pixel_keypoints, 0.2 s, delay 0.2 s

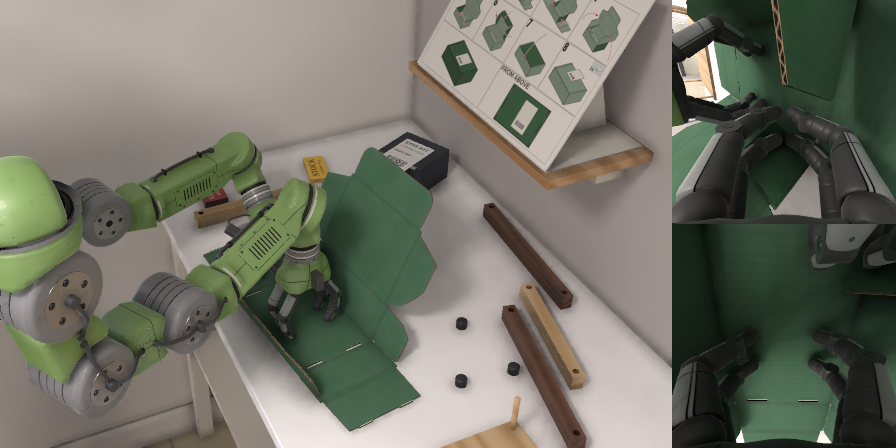R -56 172 1637, 1 80 59, 81 -36 47, 62, tips 18 -39 146, 18 39 146, -18 37 146, -18 -40 145. L -78 95 1713, 44 89 -8, -40 28 87, 4, tips 18 10 146, 18 -10 147, -18 -9 147, -18 10 147. Base. Camera 1125, 0 -81 -59

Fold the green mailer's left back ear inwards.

R465573504447664503487635505t500494501i500500501m500508501r500497502 L433490501458575500462572503t500499500i500500500m500499501r500501500 B500500500
